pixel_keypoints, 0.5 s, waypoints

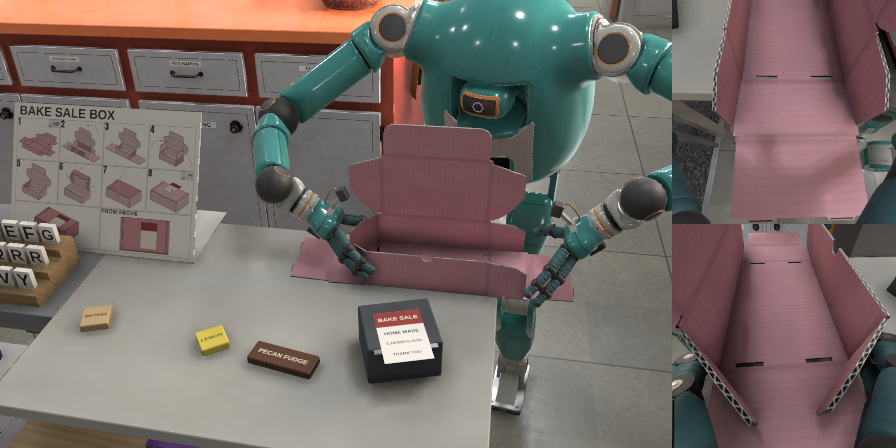R 76 52 1378, 84 54 8, -25 50 -83, 126, tips 0 -77 143, 12 79 143, -12 77 145. L 359 79 1305, -65 52 55, 25 -54 80, 126, tips 0 102 126, 12 -100 130, -12 -102 129. Base. Camera 1600, -5 -83 -55

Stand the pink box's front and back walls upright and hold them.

R487487510546513502524570509t500522507i500489504m500472507 L731528490682540494672610496t500500499i500498498m500500500 B500500500
